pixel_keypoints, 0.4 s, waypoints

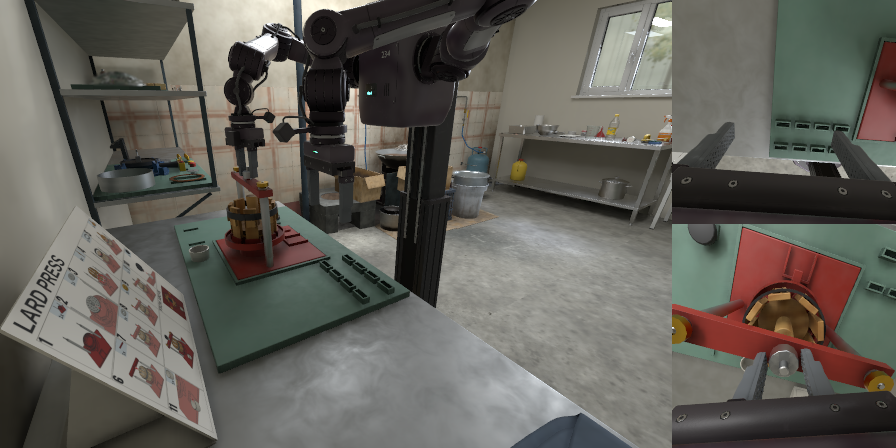R -246 -145 870, 0 93 36, 79 22 -57, 38. L -14 -34 600, 1 93 37, -51 -31 80, 110. Base. Camera 451, 0 -93 -36

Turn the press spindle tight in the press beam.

R407355500402423472423421528 L491378500477461500510487500 B500500500
